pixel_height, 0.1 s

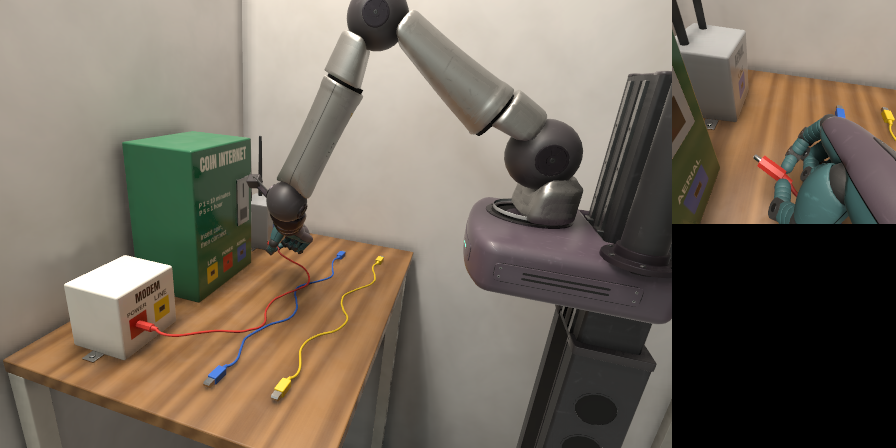R -116 401 894, -41 88 25, 52 1 85, 1, tips 17 34 106, 18 56 108, 7 45 63, -10 43 56, -22 42 51. Camera 464, 2 34 94, 100 -6 0

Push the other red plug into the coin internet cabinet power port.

R267258056501475502499t501505497i501494497m500500500r500500500l501499500
